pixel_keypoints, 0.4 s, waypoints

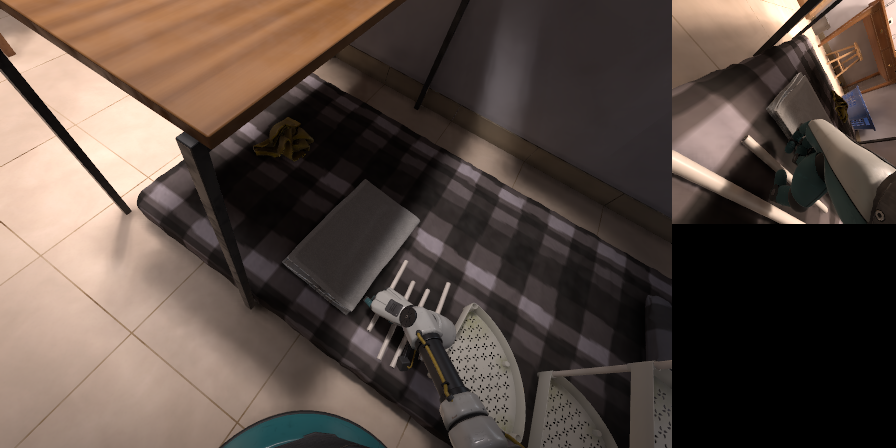R 130 247 896, 2 26 97, -84 -52 16, 15, tips 17 26 106, 17 68 107, 6 43 75, -10 40 66, -21 39 59. Base. Head -17 32. Camera 1018, 15 -48 -86

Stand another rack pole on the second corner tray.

R546629534548634529535622531t500500500i500500500m500500500r500500500l500500500 B500500500
